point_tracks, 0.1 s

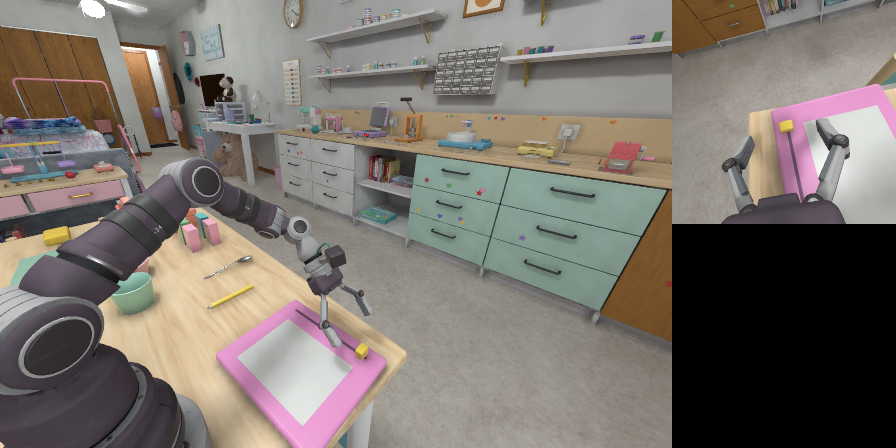R 29 173 444, 52 85 -8, -64 33 -69, 76. Camera 419, 0 -90 -43
0: (315.8, 263.6, 0.453)
1: (367.6, 309.0, 0.478)
2: (333.5, 343.0, 0.411)

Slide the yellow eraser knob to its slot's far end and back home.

0: (306.0, 240.7, 0.450)
1: (360.5, 285.8, 0.481)
2: (318.8, 321.4, 0.403)
